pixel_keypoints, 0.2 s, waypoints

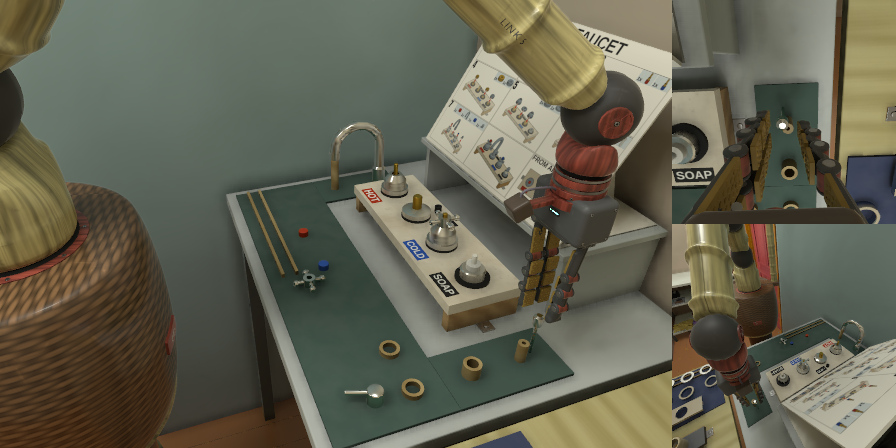R 290 105 736, 0 83 55, 33 52 -79, 28. Camera 599, -1 -84 -55

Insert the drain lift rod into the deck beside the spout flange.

R724518510
